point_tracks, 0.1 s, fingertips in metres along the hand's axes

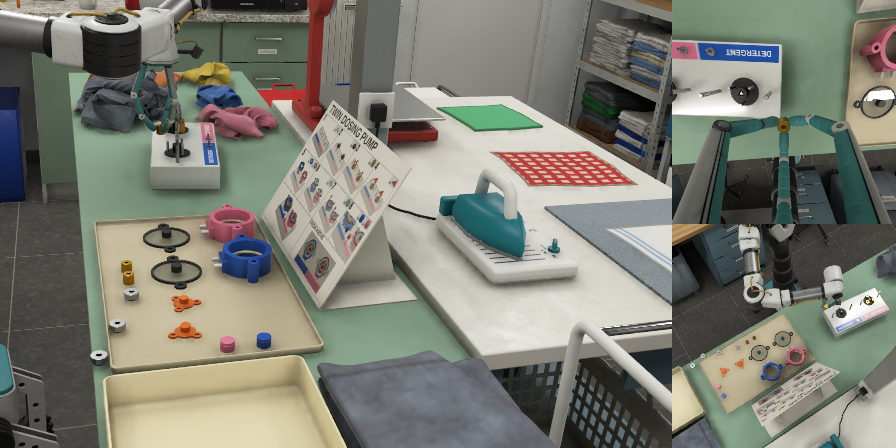R -395 -220 1908, -7 92 40, -30 36 -88, 16, tips 0 -15 199, 12 7 199, -12 7 199. Base. Camera 752, 7 -91 -40
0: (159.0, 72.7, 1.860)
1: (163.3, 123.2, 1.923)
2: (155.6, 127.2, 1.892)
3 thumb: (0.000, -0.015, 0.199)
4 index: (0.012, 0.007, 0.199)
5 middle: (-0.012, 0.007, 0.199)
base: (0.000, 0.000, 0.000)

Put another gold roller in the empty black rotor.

0: (163.8, 65.8, 1.920)
1: (166.8, 115.7, 1.977)
2: (162.3, 118.0, 1.959)
3 thumb: (0.000, -0.011, 0.198)
4 index: (0.008, 0.003, 0.198)
5 middle: (-0.008, 0.004, 0.198)
